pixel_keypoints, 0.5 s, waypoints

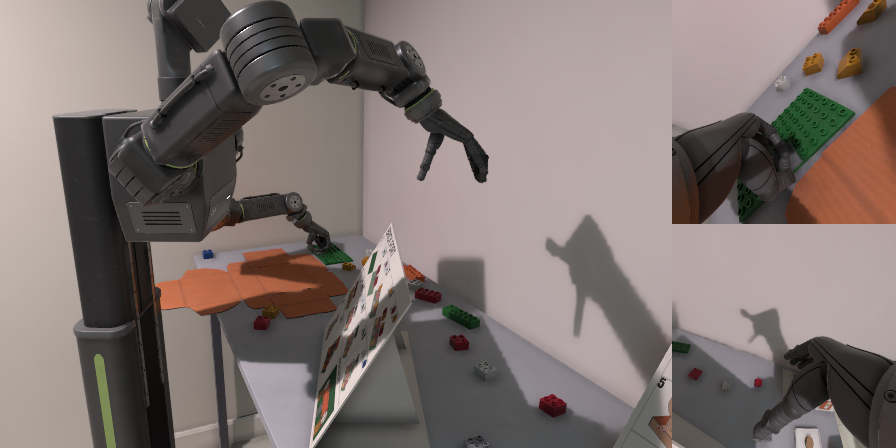R 198 -85 891, 0 96 27, 100 1 -3, 81, tips 13 -10 103, 18 89 104, 3 90 105, -11 90 102, -24 88 86. L -53 98 1722, 1 96 27, -96 8 -26, 0, tips 14 -31 89, 17 -41 89, 6 -37 55, -9 -35 49, -18 -34 45. Base. Camera 570, 0 -96 -27

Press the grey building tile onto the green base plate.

R616320500 L483496501480548501486547501t502491497i501507496m500499498r500499499l500499498 B500500500
